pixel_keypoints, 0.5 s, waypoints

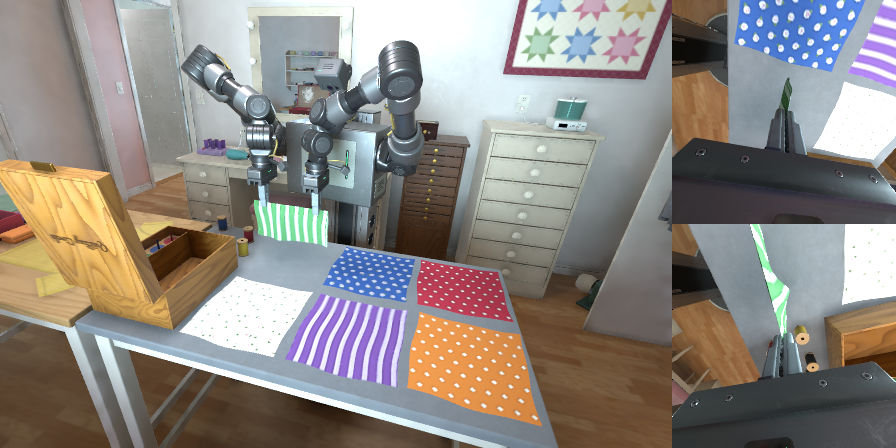R -231 -70 1075, -3 91 42, -29 40 -87, 2. L -61 -43 1034, -3 90 43, -28 40 -87, 2. Base. Camera 590, 3 -91 -42

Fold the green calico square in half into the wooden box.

R422396458427452454425454462 L470411418471474423473471415 B500500500
